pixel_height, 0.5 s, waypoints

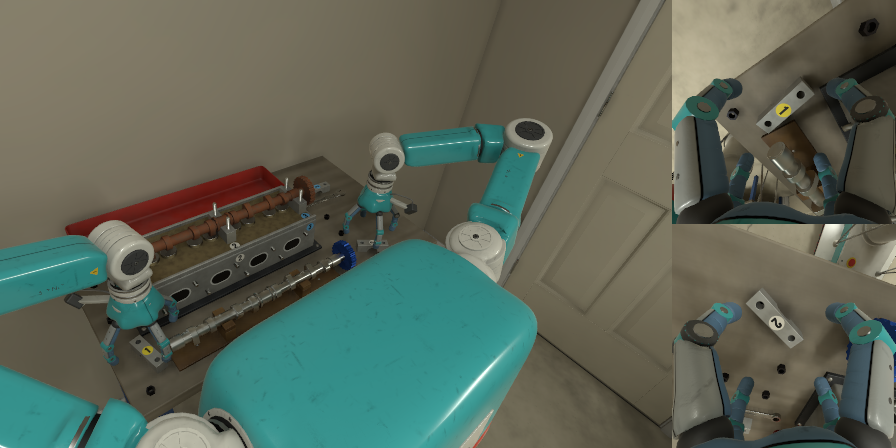R 165 663 790, 0 100 0, -98 1 -21, 102, tips 0 -58 124, 57 0 123, 0 58 124, -57 0 123. L -258 669 441, -1 100 0, -80 -1 59, 102, tips 0 58 123, 58 0 124, 0 -57 124, -57 0 124. Base. Camera 732, 8 64 76, 99 -12 0

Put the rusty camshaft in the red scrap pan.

R342198151500451500469t500513500i479500500m500479500r521500500 L141286147500483500469t500487500i479500500m500521500r521500500 B500500500
